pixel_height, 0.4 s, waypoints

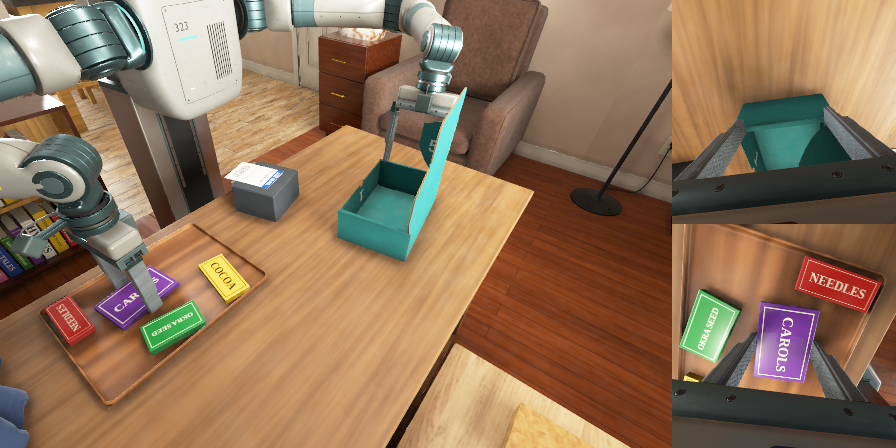R -346 505 385, 1 100 0, -86 0 51, 80. L 195 435 737, -12 96 -24, 90 0 -44, 118. Base. Camera 522, 1 66 76, 100 -2 0

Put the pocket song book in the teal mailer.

R152253095499509501497 L410165075501500500501
